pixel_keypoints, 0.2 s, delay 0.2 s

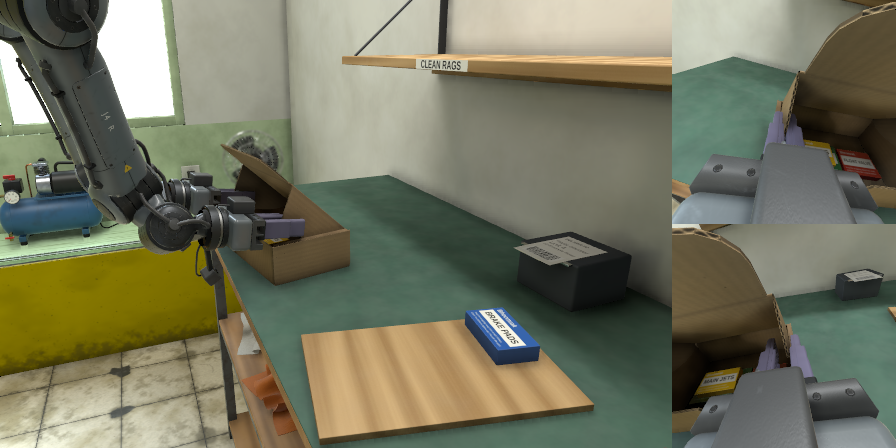R -72 2 867, 85 -3 53, 51 28 -81, 20. L -179 -53 1035, 84 -3 54, 53 26 -81, 6. Base. Camera 378, -1 -95 -32

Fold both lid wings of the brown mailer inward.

R358493463426487468437502458 L352459500412461502409458498
